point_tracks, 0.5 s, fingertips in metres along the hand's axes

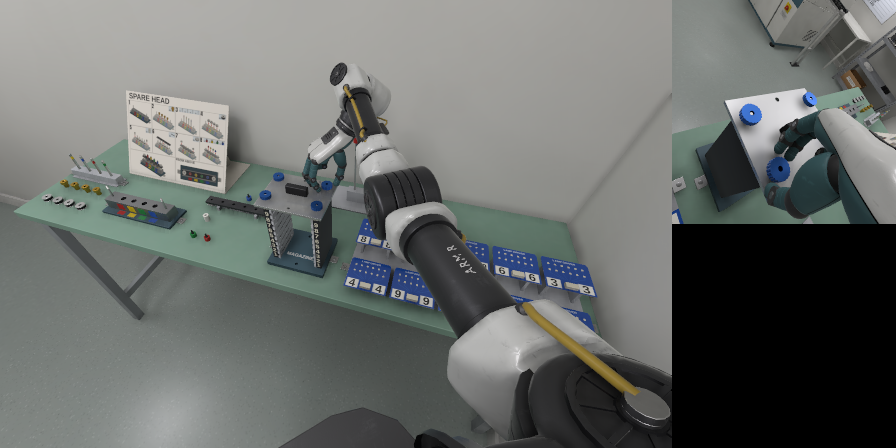R -23 -100 754, -1 70 71, -95 23 -23, 33, tips 15 23 124, 24 71 125, 7 71 125, -10 40 66, -21 39 60. Base. Head -28 45. Camera 713, 0 -70 -71
0: (324.9, 138.7, 0.669)
1: (335.9, 180.3, 0.760)
2: (315.4, 184.5, 0.748)
3 thumb: (0.015, 0.023, 0.124)
4 index: (0.024, 0.071, 0.125)
5 middle: (0.007, 0.071, 0.125)
6 ring: (-0.010, 0.040, 0.066)
7 little: (-0.021, 0.039, 0.060)
base: (0.000, 0.000, 0.000)
head: (-0.487, 0.786)

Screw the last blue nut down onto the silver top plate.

0: (325.1, 138.8, 0.669)
1: (334.6, 180.7, 0.759)
2: (317.4, 184.3, 0.749)
3 thumb: (0.015, 0.028, 0.124)
4 index: (0.024, 0.067, 0.125)
5 middle: (0.007, 0.067, 0.125)
